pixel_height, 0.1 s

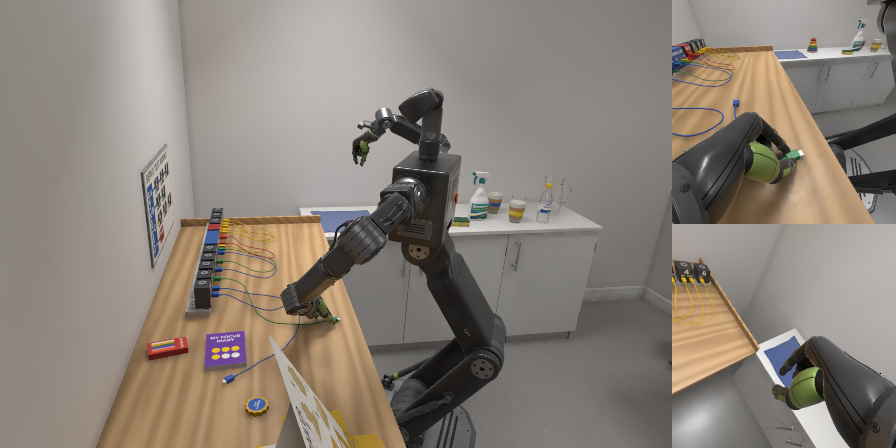R 110 450 1958, -6 100 -2, -61 -2 79, 7, tips 15 31 125, 15 63 125, 7 44 74, -10 40 66, -21 39 59. L 5 767 1249, 56 80 21, 26 7 -96, 1, tips 18 -34 125, 16 -56 126, 6 -43 67, -10 -40 59, -21 -41 54. Base. Camera 781, 1 35 94, 100 -3 0

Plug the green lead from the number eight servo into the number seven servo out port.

R358161331500500500499t500500500i500501500m500500499r500500500l500500499 L329316019500500500499t501474489i505526488m500500498r500499498l500500499 B500500500
